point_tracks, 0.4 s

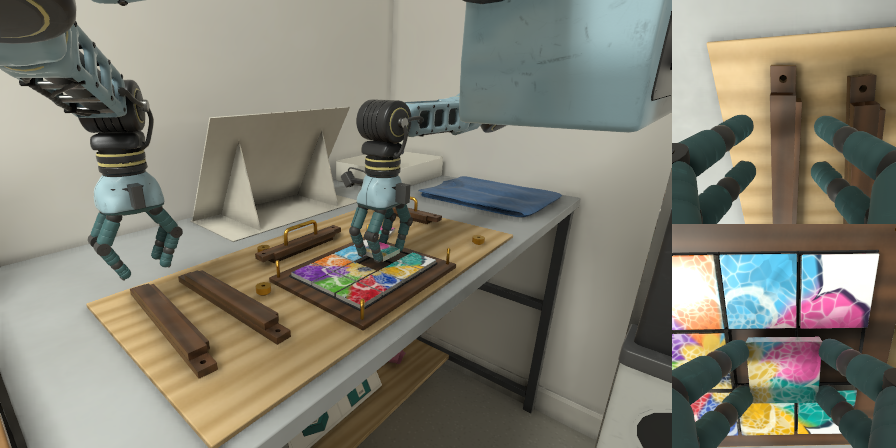R 81 41 717, 2 94 35, 69 -26 67, 44, tips 19 -30 131, 19 30 131, -19 30 131, -19 -30 131. L -291 54 592, 1 94 34, 75 -23 62, 40, tips 19 28 131, 19 -28 131, -19 -28 131, -19 28 131. Base. Camera 332, -1 -94 -34
0: (381.3, 180.7, 0.676)
1: (368.4, 250.9, 0.696)
2: (390.4, 240.3, 0.739)
3: (0.019, -0.030, 0.131)
4: (0.019, 0.030, 0.131)
5: (-0.019, 0.030, 0.131)
6: (-0.019, -0.030, 0.131)
10: (125.3, 180.6, 0.552)
11: (160.7, 253.6, 0.611)
12: (118.5, 265.1, 0.574)
13: (0.019, 0.028, 0.131)
14: (0.019, -0.028, 0.131)
15: (-0.019, -0.028, 0.131)
16: (-0.019, 0.028, 0.131)
base: (0.000, 0.000, 0.000)

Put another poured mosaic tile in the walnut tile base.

0: (381.3, 181.1, 0.677)
1: (370.9, 250.0, 0.701)
2: (387.7, 241.9, 0.735)
3: (0.019, -0.018, 0.128)
4: (0.019, 0.010, 0.126)
5: (-0.019, 0.011, 0.126)
6: (-0.019, -0.011, 0.126)
10: (125.5, 180.5, 0.552)
11: (160.7, 253.6, 0.611)
12: (118.8, 264.9, 0.574)
13: (0.019, 0.029, 0.131)
15: (-0.019, -0.029, 0.132)
16: (-0.019, 0.028, 0.132)
